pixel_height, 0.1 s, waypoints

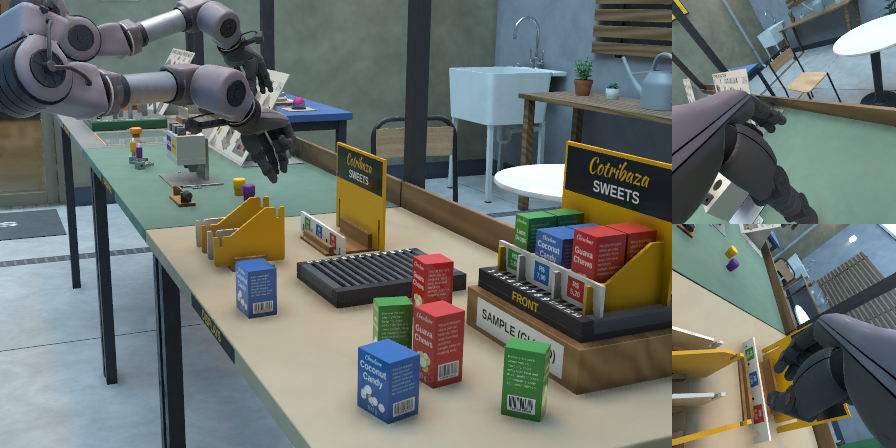R -109 293 1525, 36 92 16, 19 -24 95, 22, tips 15 28 125, 22 66 126, 5 65 125, -11 40 67, -27 38 60. L -182 207 2042, 19 97 13, -21 17 -96, 96, tips 15 12 123, 26 -105 124, 5 -106 125, -16 -106 122, -40 -102 103. Base. Camera 460, 0 25 97, 100 -1 0

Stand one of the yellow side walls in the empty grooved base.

R247179146488470484499t500500500i500500500m500500500r500499501l500500500 L258093253500501500500 B500500500
